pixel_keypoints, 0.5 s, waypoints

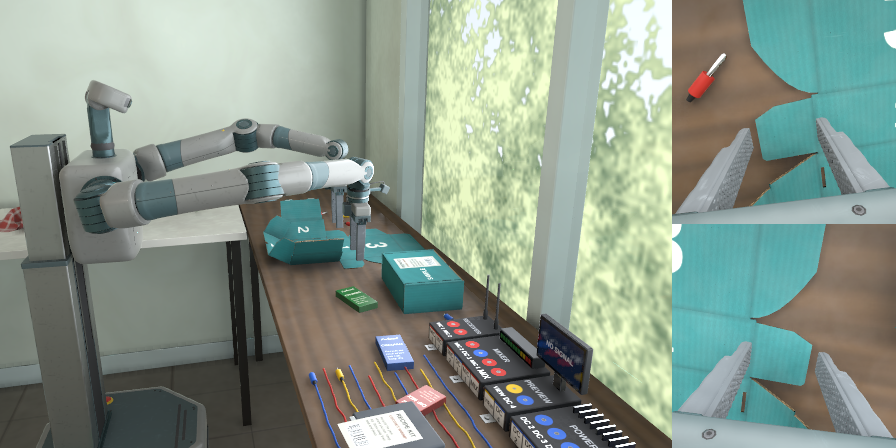R 65 84 1774, -1 93 36, 19 35 -92, 70. L 5 -8 2067, 2 97 24, 18 23 -96, 70. Base. Camera 655, -1 -95 -30

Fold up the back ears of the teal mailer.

R520486500517532500523549500 L500447501503501501498492501 B500500500
